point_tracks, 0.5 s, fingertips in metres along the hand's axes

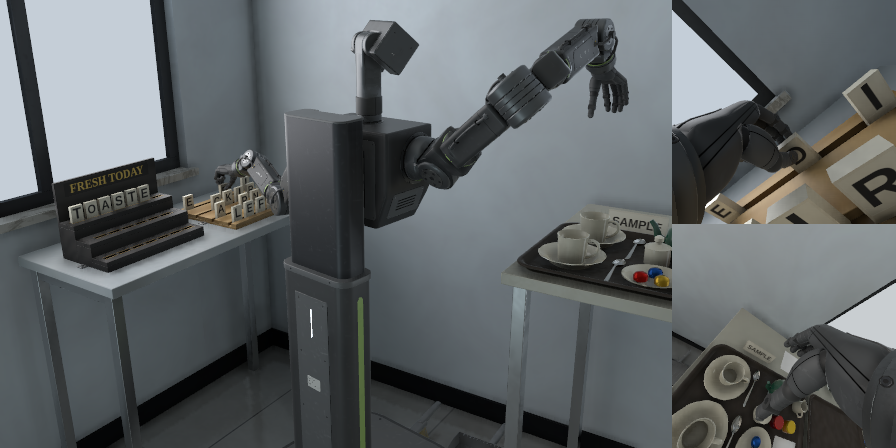R 610 -261 1636, 3 95 32, 70 -24 67, 81, tips 13 -10 103, 18 89 104, 3 90 105, -11 90 102, -24 88 86. L -401 -137 2530, -36 76 55, 73 59 -34, 13, tips 13 -26 104, 20 -52 105, 5 -51 106, -8 -33 56, -18 -32 50. Base. Camera 713, -3 -95 -32
0: (604.9, 56.4, 1.598)
1: (589.7, 112.8, 1.603)
2: (609.7, 106.8, 1.670)
3 thumb: (0.013, -0.010, 0.103)
4 index: (0.018, 0.089, 0.104)
5 middle: (0.003, 0.090, 0.105)
6 ring: (-0.011, 0.090, 0.102)
7 little: (-0.024, 0.088, 0.086)
10: (231.9, 157.2, 2.465)
11: (225.5, 187.1, 2.525)
12: (219.4, 181.8, 2.536)
13 thumb: (0.013, -0.026, 0.104)
14 index: (0.020, -0.052, 0.105)
15 middle: (0.005, -0.051, 0.106)
16 ring: (-0.008, -0.033, 0.056)
17 little: (-0.018, -0.032, 0.050)
base: (0.000, 0.000, 0.000)

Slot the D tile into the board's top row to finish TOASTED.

0: (605.0, 56.5, 1.598)
1: (589.8, 112.8, 1.603)
2: (609.8, 106.8, 1.670)
10: (232.0, 159.0, 2.466)
11: (224.5, 187.7, 2.528)
12: (220.7, 184.5, 2.535)
13 thumb: (0.013, -0.033, 0.103)
14 index: (0.019, -0.046, 0.104)
15 middle: (0.005, -0.044, 0.104)
16 ring: (-0.008, -0.033, 0.055)
17 little: (-0.018, -0.033, 0.049)
